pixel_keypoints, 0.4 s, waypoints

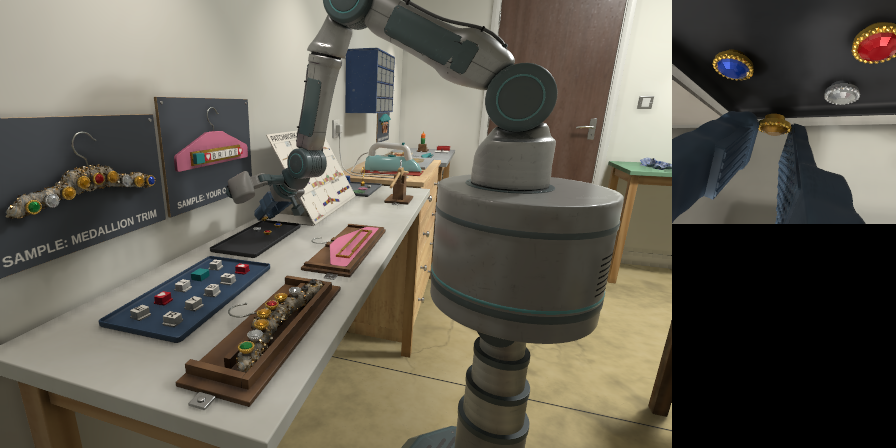R -219 -29 1161, -59 50 63, -71 6 -71, 19. Base. Camera 350, 0 -96 -29

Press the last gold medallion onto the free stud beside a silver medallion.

R457439388426482358422483363 B500500500
